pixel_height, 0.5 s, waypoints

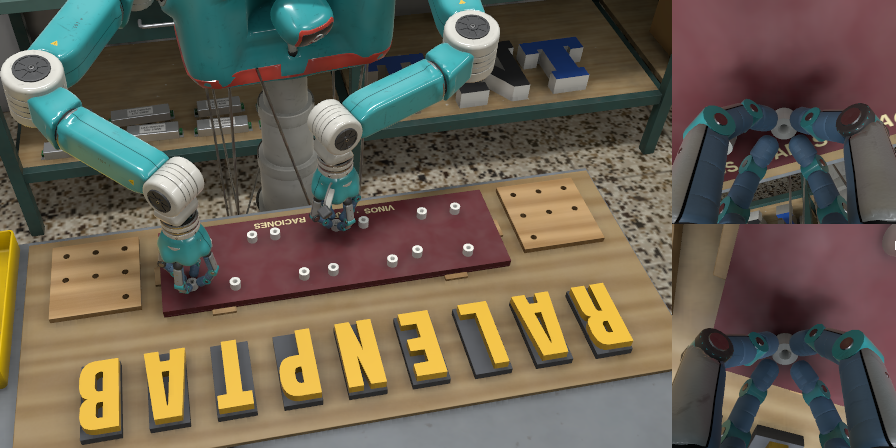R -241 1068 887, -1 100 0, 98 1 -20, 17, tips 0 -14 122, 15 0 121, 0 16 122, -15 0 123. L 2 1068 1024, 1 100 1, -83 1 -56, 16, tips 0 15 121, 15 0 122, 0 -15 122, -14 0 122. Base. Camera 1115, 0 73 69, 100 0 0

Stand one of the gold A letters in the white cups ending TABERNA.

R184253097500501500508t500495502i505500502m500503502r496500501 L366184111500500500508t500504502i504500501m500497500r496500500 B500500500
